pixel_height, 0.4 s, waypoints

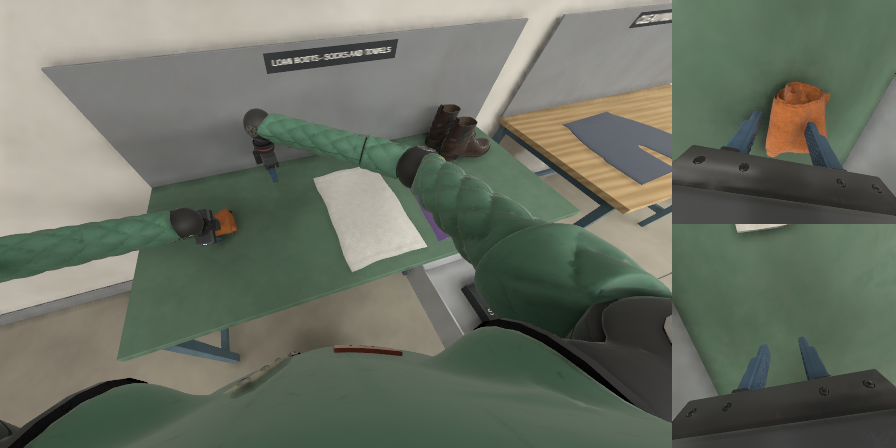R -239 596 656, 0 100 0, 42 0 -91, 40. L -437 686 461, -11 87 48, -21 -50 84, 60. Base. Head -8 54. Camera 916, 0 81 58, 100 -1 0

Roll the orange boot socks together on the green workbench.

R272174321500500500500 L215229230500500501460 B500500500
